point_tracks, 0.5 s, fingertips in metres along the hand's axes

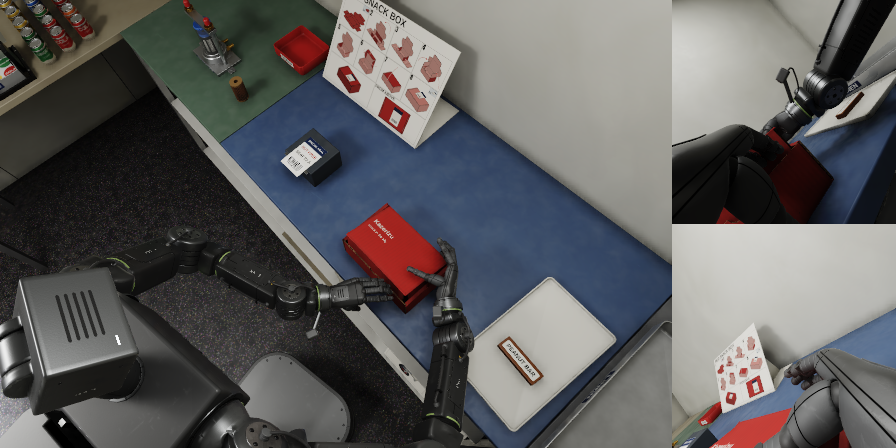R 214 76 1071, -62 -60 50, 73 -67 10, 81, tips 18 -11 103, 18 89 104, 4 89 106, -10 90 102, -20 79 89. L 89 189 1085, 68 24 70, -72 40 56, 81, tips 13 11 103, 18 -89 104, 3 -90 105, -11 -89 103, -24 -87 86. Base. Camera 1979, -12 -43 -90
0: (463.7, 289.1, 1.011)
1: (409.9, 269.5, 1.066)
2: (440.0, 240.7, 1.076)
3 thumb: (0.018, -0.011, 0.103)
4 index: (0.018, 0.089, 0.104)
5 middle: (0.004, 0.089, 0.106)
6 ring: (-0.010, 0.090, 0.102)
7 little: (-0.020, 0.079, 0.089)
10: (338.4, 294.9, 1.001)
11: (356.2, 307.7, 1.113)
12: (388.4, 294.8, 1.056)
13 thumb: (0.013, 0.011, 0.103)
14 index: (0.018, -0.089, 0.104)
15 middle: (0.003, -0.090, 0.105)
16 ring: (-0.011, -0.089, 0.103)
17 little: (-0.024, -0.087, 0.086)
base: (0.000, 0.000, 0.000)

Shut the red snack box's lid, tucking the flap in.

0: (458.9, 295.1, 1.026)
1: (408.9, 275.3, 1.098)
2: (437.2, 244.9, 1.082)
3 thumb: (0.006, -0.011, 0.102)
5 middle: (0.004, 0.089, 0.105)
7 little: (-0.025, 0.079, 0.089)
10: (307.7, 290.7, 0.992)
11: (328.7, 304.1, 1.104)
12: (359.7, 291.0, 1.047)
13 thumb: (0.012, 0.010, 0.103)
16 ring: (-0.011, -0.091, 0.102)
17 little: (-0.024, -0.088, 0.085)
